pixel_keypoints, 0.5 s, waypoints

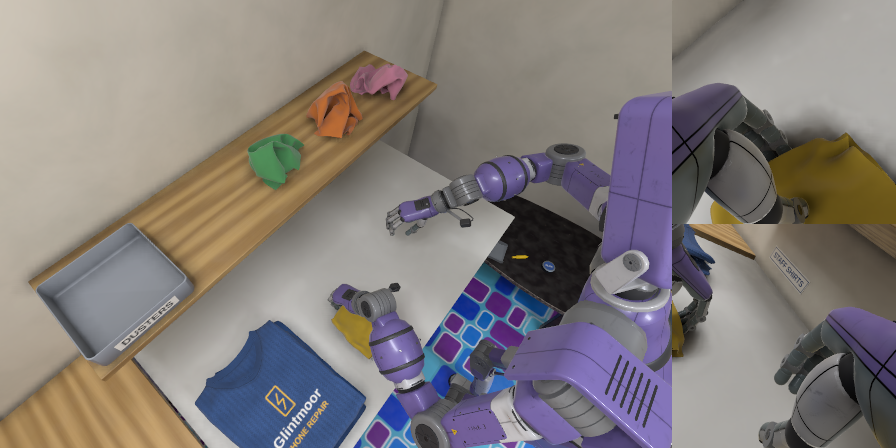R 193 22 1061, -27 55 79, -96 -9 -26, 36, tips 15 21 124, 21 72 125, 4 72 125, -13 72 122. L 40 247 1073, 4 58 81, 76 51 -40, 35, tips 15 -22 124, 21 -72 125, 4 -72 125, -12 -73 122. Base. Camera 1826, 0 -56 -83

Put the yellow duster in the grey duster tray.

R581474500573511501554508499t500500500r500500500 L512596504520632502504612505t500501501i500498500r500500500 B500500500
